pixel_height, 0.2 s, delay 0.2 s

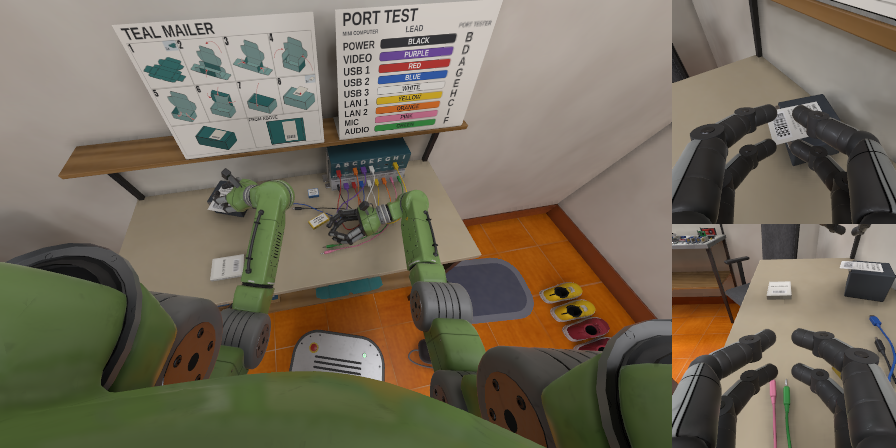R -7 623 354, -92 34 -17, -18 0 98, 13, tips 18 -14 146, 18 15 146, -18 15 146, -18 -14 146. L -343 548 444, -78 47 41, 47 0 88, 13, tips 18 15 146, 18 -14 147, -18 -15 147, -18 14 147. Base. Camera 735, 0 85 52, 100 0 0

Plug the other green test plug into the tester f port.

R333231097501500493509t500493500i500506500m500507500r500493500 L225193187t500499500i500500499m500500500r500500500 B500500500
